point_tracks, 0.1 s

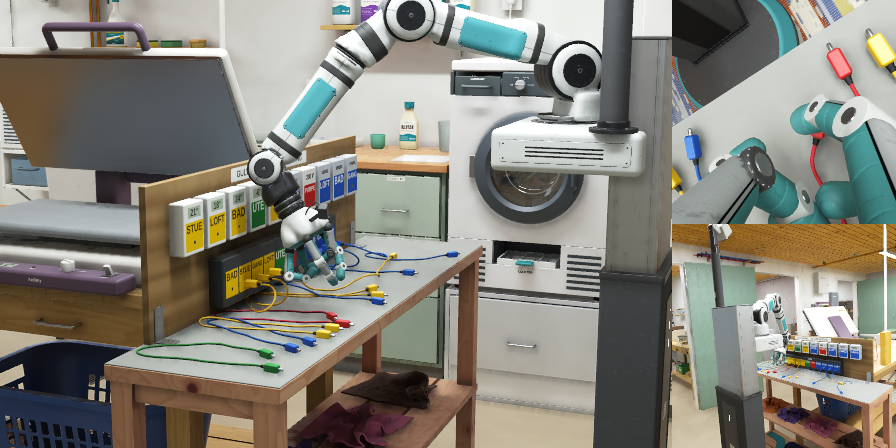R -6 106 2109, 52 85 -3, -79 49 37, 39, tips 0 28 100, 19 -6 147, 16 22 108, -16 22 108, -20 -6 146. Base. Camera 562, 0 -98 -18
0: (300.2, 224.8, 2.112)
1: (343.7, 269.8, 2.098)
2: (320.1, 284.0, 2.120)
3: (0.000, 0.028, 0.100)
4: (0.019, -0.006, 0.147)
5: (0.016, 0.022, 0.108)
6: (-0.016, 0.022, 0.108)
7: (-0.020, -0.006, 0.146)
base: (0.000, 0.000, 0.000)

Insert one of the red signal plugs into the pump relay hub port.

0: (301.0, 226.8, 2.118)
1: (341.0, 273.6, 2.090)
2: (319.0, 286.7, 2.119)
4: (0.020, -0.006, 0.146)
